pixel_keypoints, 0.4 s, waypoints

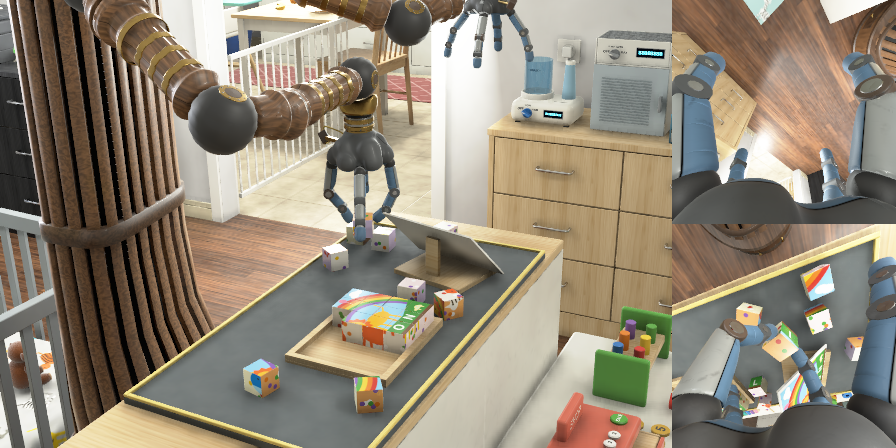R 54 -20 1899, 5 93 37, 100 -2 -7, 36, tips 0 -27 179, 133 0 167, 0 29 179, -137 0 166. L 404 -453 2466, 4 93 37, -39 36 -85, 195, tips 0 110 179, 110 0 179, 0 -110 179, -110 0 179. Base. Camera 801, -4 -93 -37

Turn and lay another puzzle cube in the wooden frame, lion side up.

R503401443495492440515487448t500504498i499500501m500494498r504500503 L651177500639257500660233500 B500500500
